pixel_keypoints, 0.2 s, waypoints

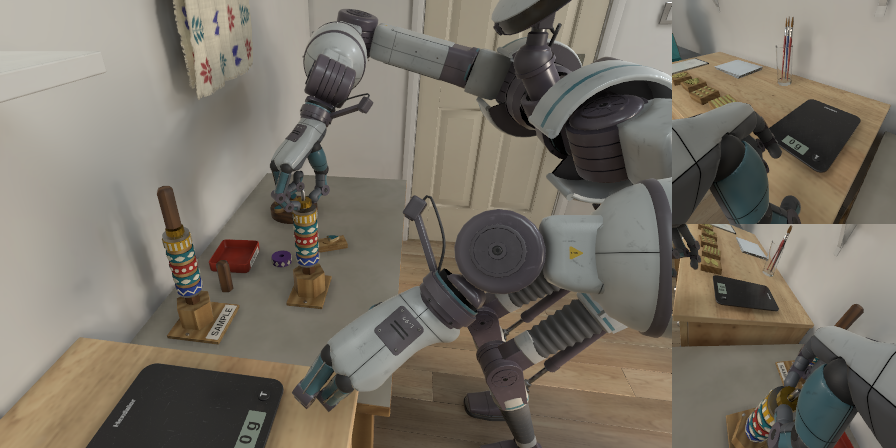R -64 -36 830, 10 89 44, -76 35 -55, 12, tips 24 34 133, 26 80 135, 9 54 85. L -1 187 516, -33 58 74, 69 -38 61, 36, tips 23 -19 141, 23 -97 143, 8 -54 93. Camera 605, -2 -86 -50

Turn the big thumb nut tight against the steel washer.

R462386503473471494463474509t501506497i501492497m500500497 L536667501512702498483740504t500500500i500499501m500499500
